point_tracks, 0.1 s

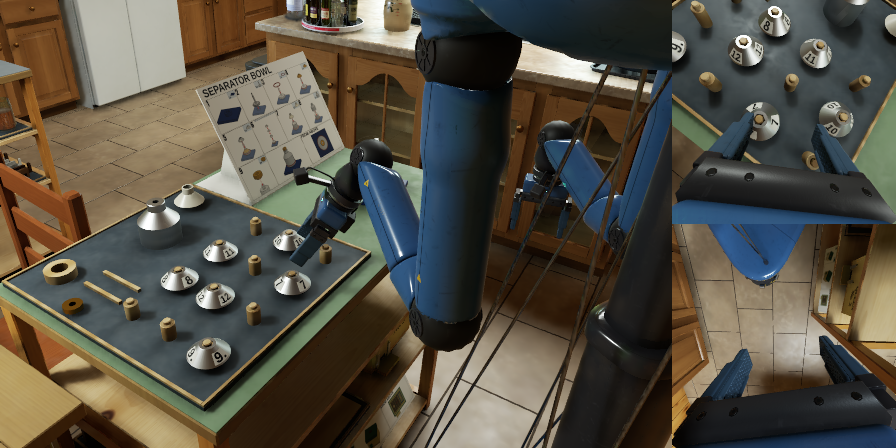R 473 7 1338, -2 86 51, -93 -20 31, 94. L -65 40 1097, -57 67 48, 9 -53 84, 82. Base. Camera 1579, 2 -85 -53
0: (546.1, 180.1, 1.277)
1: (561.1, 230.9, 1.320)
2: (510.8, 221.2, 1.355)
10: (336.8, 200.6, 1.039)
11: (305.0, 229.4, 1.139)
12: (297.7, 258.8, 1.054)
base: (0.000, 0.000, 0.000)

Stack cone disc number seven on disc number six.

0: (546.0, 180.2, 1.277)
1: (561.1, 230.9, 1.321)
2: (510.8, 221.2, 1.356)
10: (328.0, 211.0, 1.020)
11: (295.5, 239.9, 1.119)
12: (288.2, 270.3, 1.032)
